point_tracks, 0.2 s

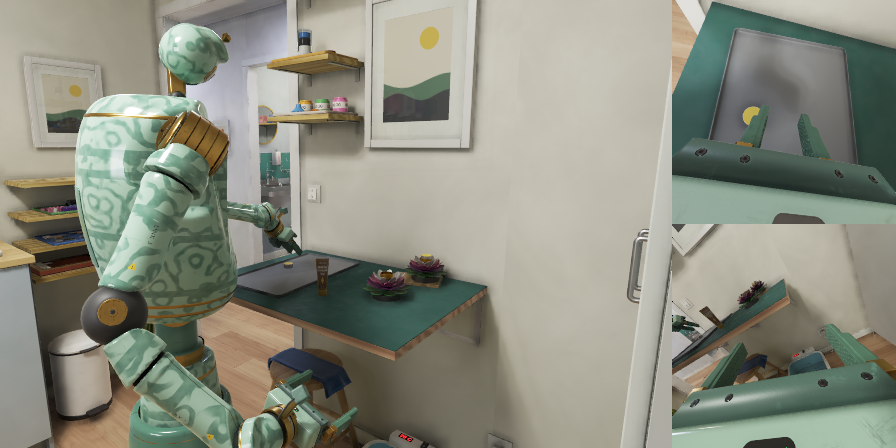R -15 334 845, 60 -8 79, 74 42 -52, 110. L -156 100 1622, 46 63 63, 74 11 -66, 42. Base. Camera 474, 0 -98 -18
0: (284.5, 420.9, 0.750)
1: (303.8, 373.9, 0.879)
2: (352.7, 415.5, 0.811)
10: (275.9, 229.9, 1.546)
11: (299.0, 250.9, 1.602)
12: (287.8, 248.4, 1.642)
base: (0.000, 0.000, 0.000)

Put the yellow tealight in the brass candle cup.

0: (284.5, 421.0, 0.750)
1: (303.9, 374.0, 0.879)
2: (352.7, 415.6, 0.811)
10: (270.2, 233.0, 1.569)
11: (292.8, 253.5, 1.627)
12: (281.6, 250.9, 1.666)
